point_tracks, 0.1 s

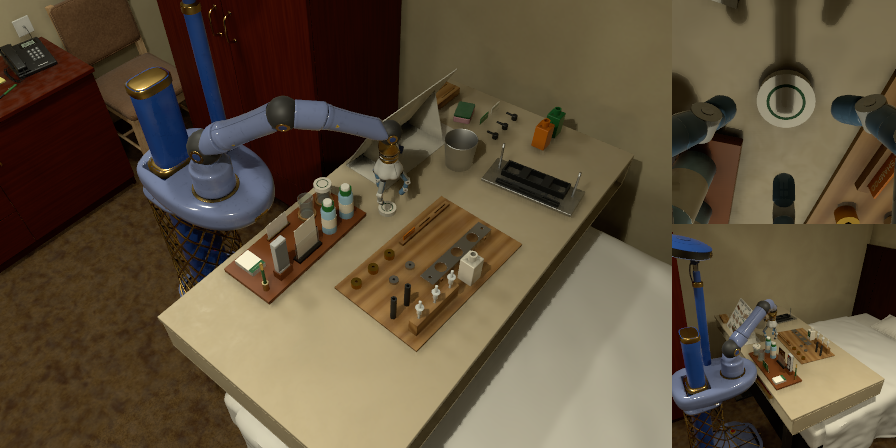R 169 -105 1940, 4 66 75, 54 62 -57, 74, tips 0 -45 146, 39 22 147, -39 22 146. Base. Camera 2332, -5 -67 -74
0: (387.5, 164.0, 1.850)
1: (378.3, 182.8, 1.967)
2: (395.1, 199.5, 1.913)
3: (0.000, -0.045, 0.146)
4: (0.039, 0.022, 0.147)
5: (-0.039, 0.022, 0.146)
base: (0.000, 0.000, 0.000)

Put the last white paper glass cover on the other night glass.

0: (387.4, 164.2, 1.851)
1: (378.3, 182.9, 1.968)
2: (395.2, 199.7, 1.914)
